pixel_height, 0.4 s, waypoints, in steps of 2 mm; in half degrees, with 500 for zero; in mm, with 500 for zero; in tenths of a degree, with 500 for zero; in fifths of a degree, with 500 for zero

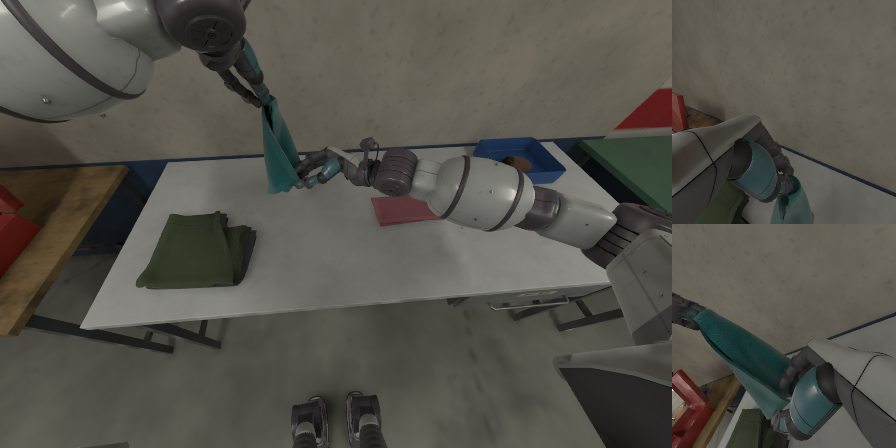R -93 418 454, -91 37 -19, -15 13 98, 35, tips 21 30 153, 30 86 155, 6 86 154. L -162 225 499, 27 88 39, 78 4 -63, 0, tips 20 -45 154, 30 -63 155, 5 -58 153. Base. Head -6 54. Camera 1485, 0 81 58, 100 0 0

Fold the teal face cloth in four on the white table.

R297177532500500500499t500500500i500500500m500500500 Lt507459481i499527487m502508495 B500500500 E501500
